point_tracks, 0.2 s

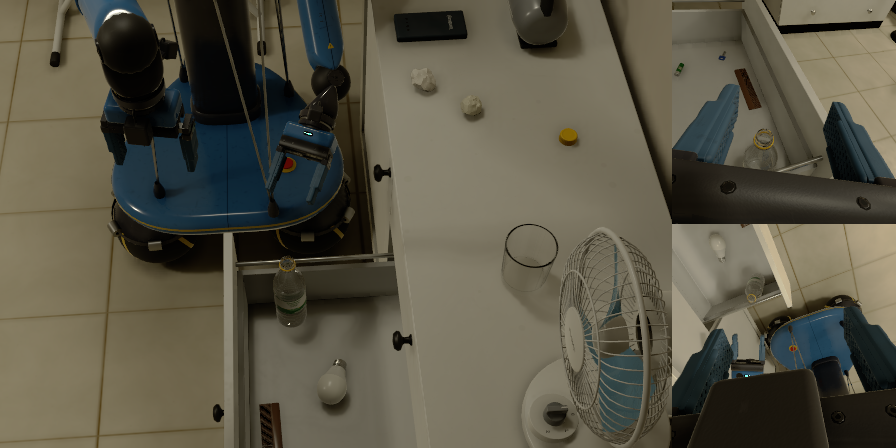R -258 -97 1399, 1 57 82, -99 -10 8, 94. L -83 -61 1803, -33 93 -18, -93 -29 21, 70. Camera 2143, -1 -57 -82
0: (140.6, 98.5, 1.301)
1: (194.0, 158.8, 1.394)
2: (116.2, 151.5, 1.403)
10: (311.8, 131.0, 1.825)
11: (267.8, 183.4, 1.813)
12: (312.9, 197.1, 1.794)

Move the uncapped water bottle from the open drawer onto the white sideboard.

0: (143.2, 108.8, 1.317)
1: (195.8, 167.8, 1.411)
2: (118.9, 160.5, 1.420)
10: (312.2, 138.1, 1.841)
11: (268.6, 190.0, 1.829)
12: (313.2, 203.7, 1.810)
